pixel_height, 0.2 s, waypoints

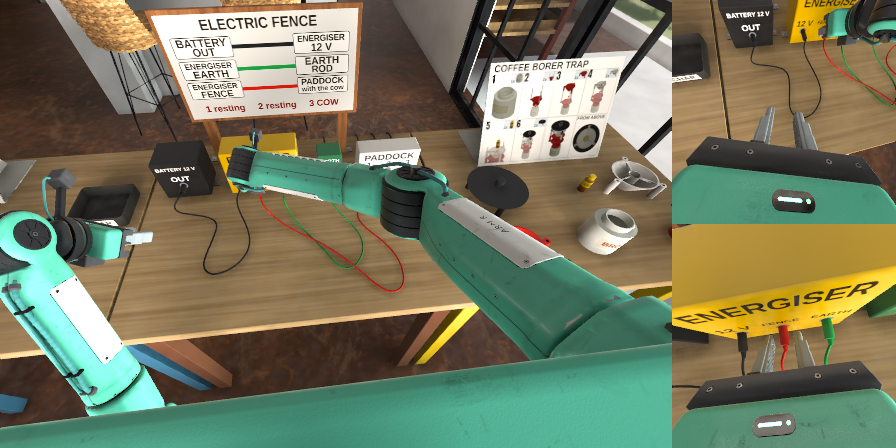R -207 622 619, -7 80 59, 99 0 12, 28. L -387 489 341, 15 78 61, 97 0 -24, 29. Base. Camera 691, 0 80 60, 100 0 0

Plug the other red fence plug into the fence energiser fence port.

R264179101501499501500 L136234202500500500500 B500500500
